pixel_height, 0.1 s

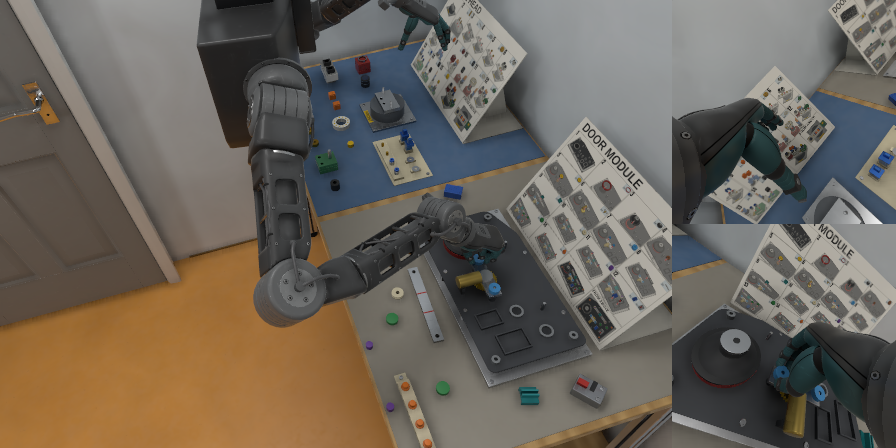R 242 1010 717, 1 100 1, 98 -1 20, 16, tips 14 32 124, 24 62 125, 6 63 125, -10 42 56. L 172 843 1311, 0 100 -1, -100 0 9, 96, tips 15 12 123, 21 -106 124, 4 -106 125, -13 -107 122. Base. Camera 1097, -6 77 64, 100 8 0

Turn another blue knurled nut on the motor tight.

R478257087500557500485t504517494i499494498m500493497r499501500 L422045254 B500500500
